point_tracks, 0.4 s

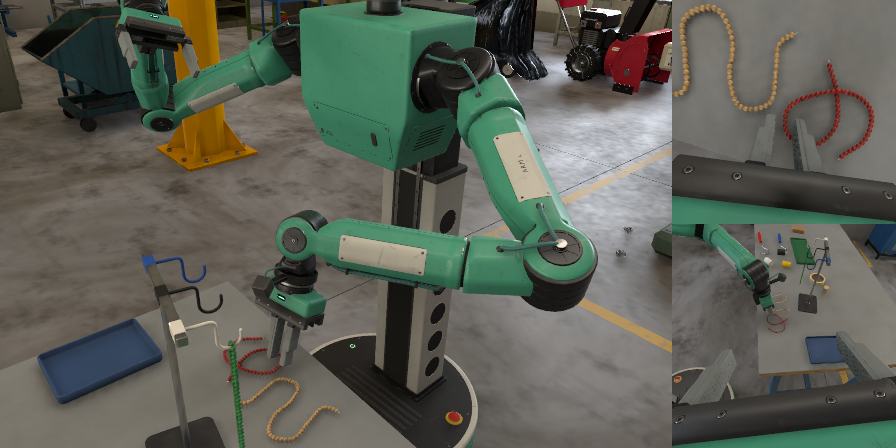R -318 -295 1076, 38 82 -42, -76 2 -65, 110. L -92 215 956, -20 95 25, -76 -31 57, 19. Camera 1530, 1 -88 -47
0: (147.7, 20.8, 1.126)
1: (195.8, 69.7, 1.118)
2: (129.1, 58.9, 1.033)
10: (292.3, 286.1, 0.926)
11: (270.8, 347.8, 0.967)
12: (287.5, 358.3, 0.944)

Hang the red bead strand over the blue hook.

10: (291.0, 290.6, 0.930)
11: (269.6, 352.2, 0.970)
12: (286.2, 362.6, 0.948)
